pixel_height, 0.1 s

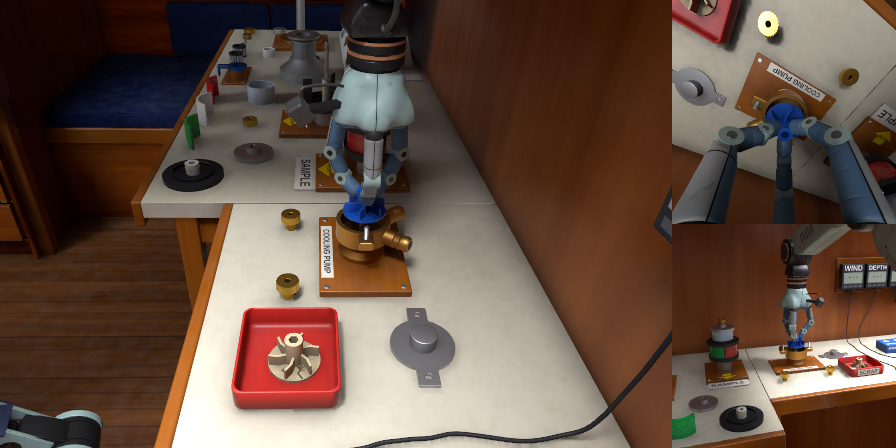R 44 307 525, 0 100 0, -2 0 100, 11, tips 0 -12 146, 13 8 146, -11 7 146. Camera 410, 1 56 83, 100 -2 0

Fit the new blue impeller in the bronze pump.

R364194095500499500489t500511494i486492492m515491491
